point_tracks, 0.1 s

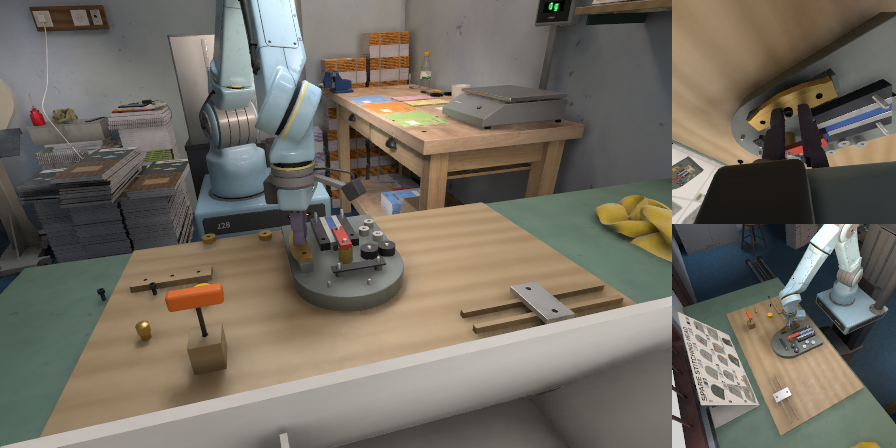R -58 18 588, 4 90 44, 11 -44 89, 15. Camera 349, -4 -90 -44
0: (291.6, 160.1, 0.535)
1: (296.1, 239.7, 0.573)
2: (300.4, 229.3, 0.603)

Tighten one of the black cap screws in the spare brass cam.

0: (291.4, 158.4, 0.534)
1: (295.5, 239.6, 0.568)
2: (300.8, 226.6, 0.607)
